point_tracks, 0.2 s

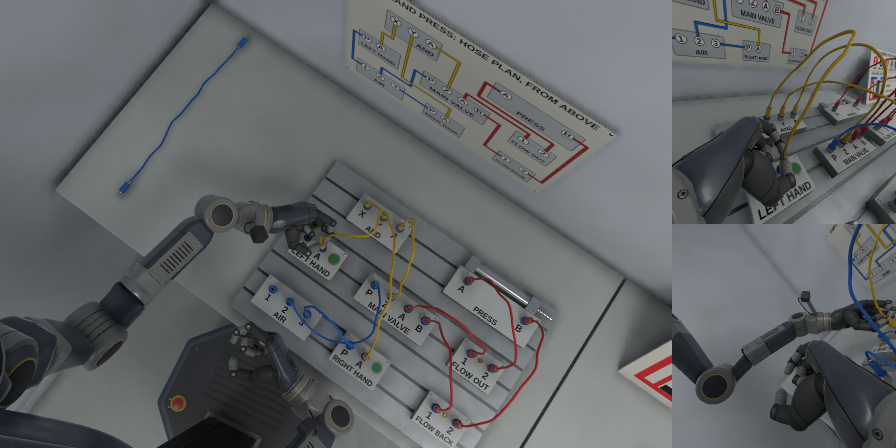R -200 231 1063, -99 -13 5, 13 -99 -9, 13, tips 17 27 106, 18 67 108, 6 43 74, -10 40 66, -21 39 60. L -25 45 1179, 52 66 54, -72 68 -14, 2, tips 19 -34 106, 20 -57 108, 6 -45 63, -10 -43 55, -22 -42 51. Base. Camera 1237, 0 -20 -98
0: (290.7, 357.6, 1.057)
1: (225.6, 356.9, 1.065)
2: (227.6, 339.4, 1.062)
3: (0.017, 0.027, 0.106)
4: (0.018, 0.067, 0.108)
5: (0.006, 0.043, 0.074)
6: (-0.010, 0.040, 0.066)
7: (-0.021, 0.039, 0.060)
10: (289.8, 205.0, 1.114)
11: (318.7, 248.4, 1.178)
12: (326.4, 241.1, 1.181)
13: (0.019, -0.034, 0.106)
14: (0.020, -0.057, 0.108)
15: (0.006, -0.045, 0.063)
16: (-0.010, -0.043, 0.055)
17: (-0.022, -0.042, 0.051)
base: (0.000, 0.000, 0.000)

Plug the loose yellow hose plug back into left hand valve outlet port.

0: (290.8, 357.6, 1.057)
1: (225.6, 356.8, 1.065)
2: (227.6, 339.3, 1.062)
3: (0.018, 0.027, 0.106)
7: (-0.021, 0.039, 0.059)
10: (290.1, 205.5, 1.117)
11: (319.2, 248.5, 1.181)
12: (326.3, 241.9, 1.184)
13: (0.020, -0.042, 0.103)
14: (0.021, -0.048, 0.102)
15: (0.006, -0.044, 0.063)
17: (-0.021, -0.042, 0.051)
